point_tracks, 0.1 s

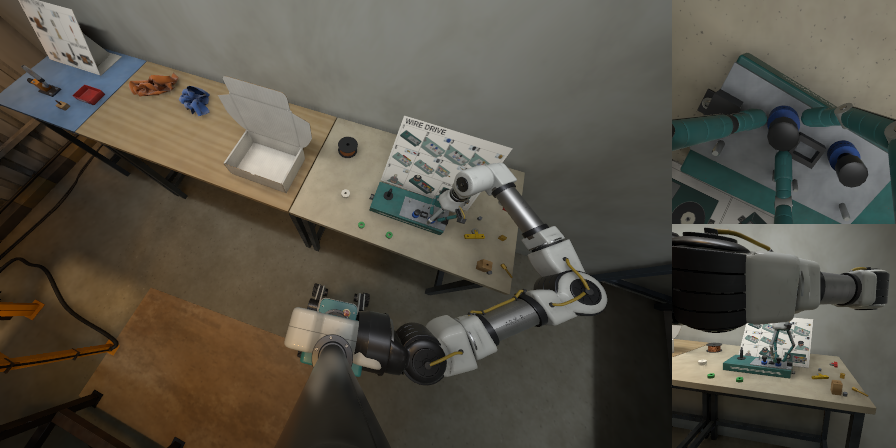R 411 -25 943, 1 36 93, -94 -32 13, 34, tips 0 -23 199, 20 12 199, -21 12 200. Base. Camera 955, -1 -36 -93
0: (445.7, 204.7, 0.831)
1: (439.2, 219.1, 0.940)
2: (426.3, 214.9, 0.947)
3: (0.000, -0.023, 0.199)
4: (0.020, 0.012, 0.199)
5: (-0.021, 0.012, 0.200)
base: (0.000, 0.000, 0.000)

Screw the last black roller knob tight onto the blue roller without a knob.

0: (445.8, 204.6, 0.831)
1: (438.9, 215.1, 0.946)
2: (426.8, 219.0, 0.940)
3: (0.000, -0.025, 0.200)
4: (0.021, 0.012, 0.199)
5: (-0.022, 0.012, 0.199)
